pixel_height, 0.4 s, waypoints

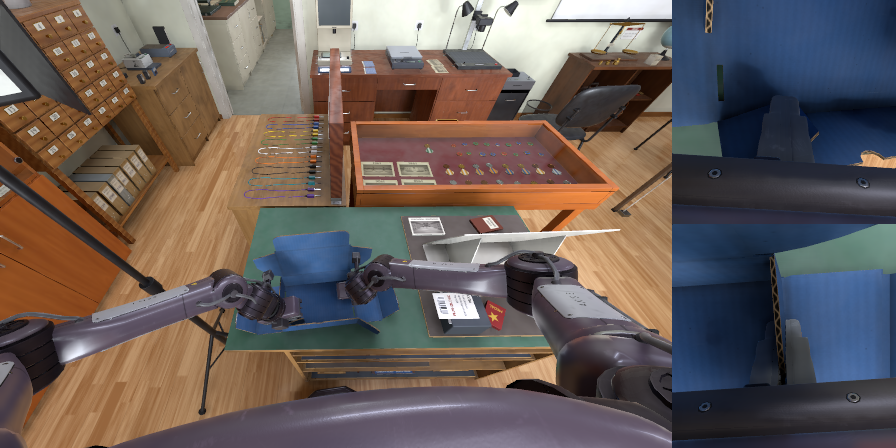R 53 769 345, -5 92 38, 99 0 13, 3. L -118 741 247, 33 94 13, 93 -34 10, 0. Base. Camera 787, 0 77 63, 100 0 0

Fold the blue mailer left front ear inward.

R351290006500500500501 L278302108499500500540 B500500500
